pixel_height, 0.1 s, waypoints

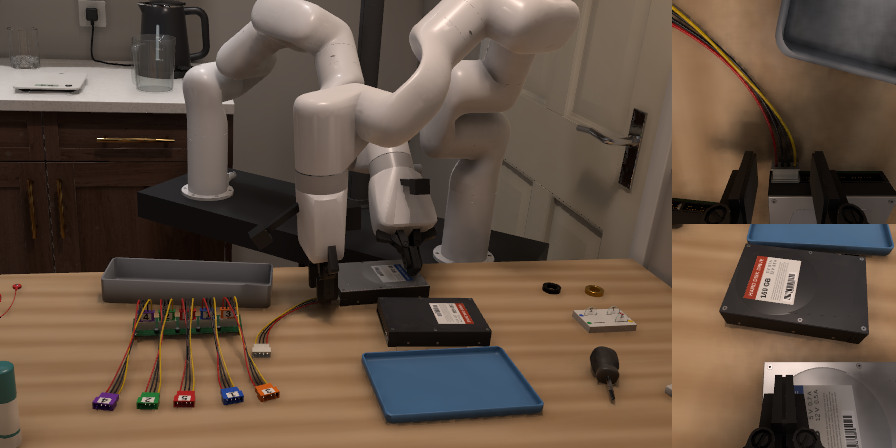R 152 477 1089, 21 67 -71, -96 0 -28, 0. L 10 488 1017, 7 100 2, -28 0 96, 39. Camera 530, 2 36 93, 100 -6 0

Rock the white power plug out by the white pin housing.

R409266037503499500500 L323281038500500500500
